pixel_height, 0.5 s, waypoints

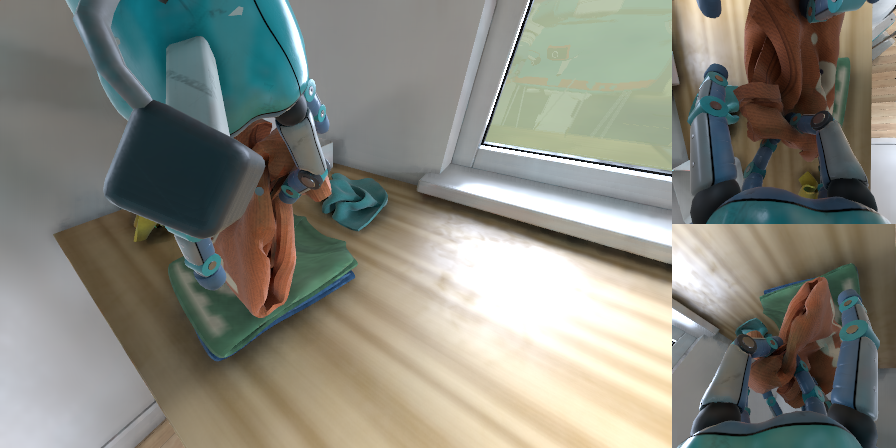R -47 82 166, 8 90 44, -90 -12 42, 5, tips 0 -11 121, 75 0 122, 0 7 119, -75 0 122. L -120 84 259, 41 91 -9, -2 -9 -100, 4, tips 0 10 121, 77 0 122, 0 -8 119, -76 0 122. Base. Head 0 35. Camera 270, 0 58 82, 100 0 0

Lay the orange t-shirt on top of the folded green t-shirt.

R274185188500500500495t500517488i501500499m500479485r499500499 L224149185500500500496t500482488i500500500m500522484r500500500 B499500501 E500501
